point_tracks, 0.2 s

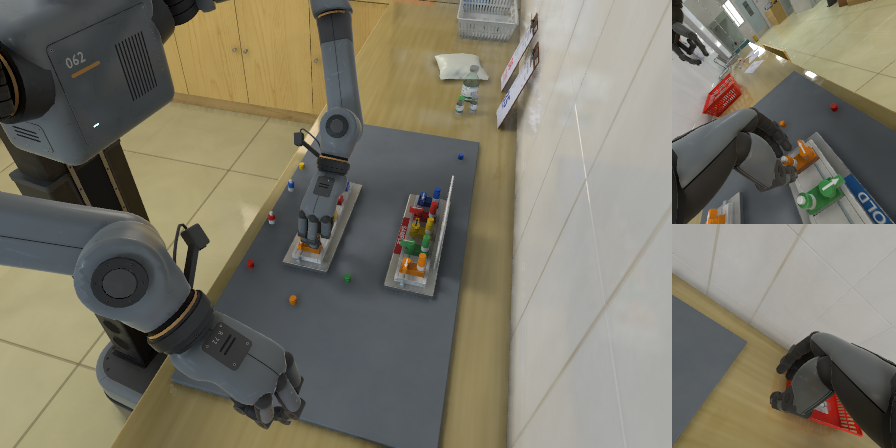R -83 195 527, 1 72 69, 93 25 -27, 28, tips 17 24 123, 25 68 125, 6 69 124, -13 40 67. L -42 20 956, 0 72 69, 33 -65 68, 22, tips 17 -27 124, 25 -66 124, 6 -66 125, -13 -40 67. Base. Camera 755, 0 -72 -69
0: (247.5, 335.7, 0.444)
1: (244.0, 386.8, 0.534)
2: (281.0, 401.5, 0.521)
3: (0.017, 0.024, 0.123)
4: (0.025, 0.068, 0.125)
5: (0.006, 0.069, 0.124)
6: (-0.013, 0.040, 0.067)
10: (312.8, 187.5, 0.873)
11: (318.2, 225.7, 0.971)
12: (310.8, 239.4, 0.942)
13: (0.017, -0.027, 0.124)
14: (0.025, -0.066, 0.124)
15: (0.006, -0.066, 0.125)
16: (-0.013, -0.040, 0.067)
base: (0.000, 0.000, 0.000)

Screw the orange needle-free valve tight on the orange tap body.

0: (247.2, 335.9, 0.444)
1: (243.7, 387.0, 0.534)
2: (280.9, 401.8, 0.521)
6: (-0.013, 0.040, 0.066)
10: (312.0, 187.5, 0.873)
11: (312.9, 225.7, 0.971)
12: (315.0, 240.2, 0.940)
14: (0.026, -0.066, 0.124)
16: (-0.013, -0.040, 0.066)
